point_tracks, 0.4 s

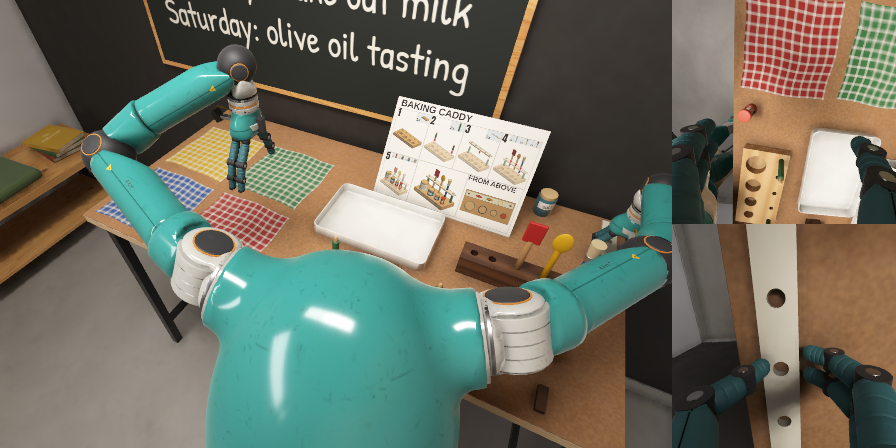R 724 87 1044, 0 70 71, -89 -33 32, 31, tips 0 -22 144, 12 27 147, -12 26 146. L -187 -134 908, 0 71 71, 40 -65 65, 126, tips 0 75 145, 12 -74 147, -12 -74 147. Base. Camera 828, 0 -70 -71
0: (632.7, 224.2, 0.958)
1: (619.0, 259.4, 1.036)
2: (597.5, 252.5, 1.052)
3: (0.000, -0.022, 0.144)
4: (0.012, 0.027, 0.147)
5: (-0.012, 0.026, 0.146)
10: (245.5, 118.5, 0.823)
11: (269.7, 148.3, 0.955)
12: (235.9, 183.5, 0.861)
13: (0.000, 0.075, 0.145)
14: (0.012, -0.074, 0.147)
15: (-0.012, -0.074, 0.147)
base: (0.000, 0.000, 0.000)

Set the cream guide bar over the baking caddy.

0: (632.5, 224.9, 0.960)
1: (623.6, 261.5, 1.033)
2: (592.7, 251.5, 1.057)
3: (0.000, -0.036, 0.145)
4: (0.012, 0.033, 0.147)
5: (-0.012, 0.033, 0.146)
10: (245.8, 118.5, 0.823)
11: (269.9, 148.3, 0.955)
12: (236.1, 183.5, 0.861)
